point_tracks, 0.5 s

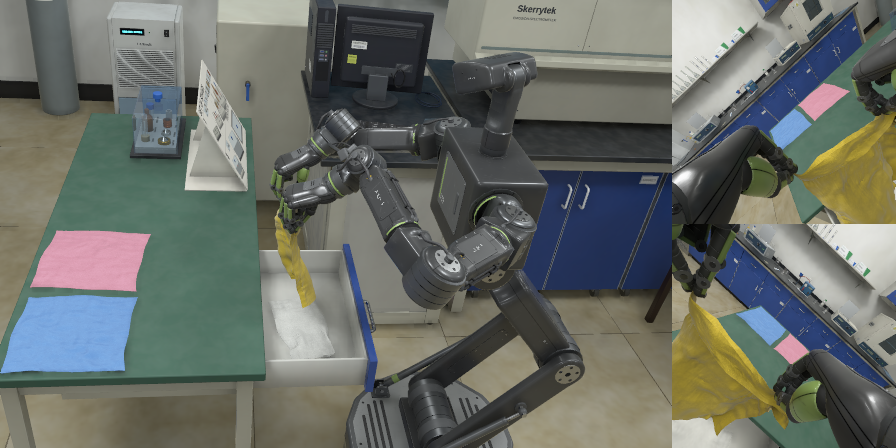R -121 -61 1670, -21 84 50, -93 -3 -36, 0, tips 17 46 122, 23 55 126, 5 49 122, -10 43 56, -22 42 51. L -93 4 1488, -28 80 53, 96 25 12, 0, tips 14 -41 124, 26 -46 124, 7 -47 126, -10 -43 56, -22 -42 51. Base. Camera 1918, 9 -83 -55
0: (294.4, 153.4, 1.610)
1: (289.1, 197.8, 1.673)
2: (281.2, 197.5, 1.666)
3: (0.017, 0.046, 0.122)
4: (0.023, 0.055, 0.126)
5: (0.005, 0.049, 0.122)
6: (-0.010, 0.043, 0.056)
7: (-0.022, 0.042, 0.051)
10: (306.0, 178.3, 1.424)
11: (296.4, 226.0, 1.489)
12: (287.4, 223.7, 1.486)
13: (0.014, -0.041, 0.124)
14: (0.026, -0.046, 0.124)
15: (0.007, -0.047, 0.126)
16: (-0.010, -0.043, 0.056)
17: (-0.022, -0.042, 0.051)
base: (0.000, 0.000, 0.000)

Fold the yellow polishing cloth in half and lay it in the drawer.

0: (293.5, 153.7, 1.611)
1: (288.5, 198.1, 1.674)
2: (280.6, 197.8, 1.667)
3: (0.018, 0.064, 0.112)
4: (0.020, 0.040, 0.119)
5: (0.005, 0.043, 0.118)
6: (-0.010, 0.042, 0.056)
7: (-0.021, 0.042, 0.051)
10: (305.1, 178.4, 1.424)
11: (295.7, 226.2, 1.489)
12: (286.7, 223.9, 1.487)
13: (0.019, -0.070, 0.110)
14: (0.018, -0.033, 0.118)
15: (0.004, -0.033, 0.117)
base: (0.002, 0.000, 0.000)
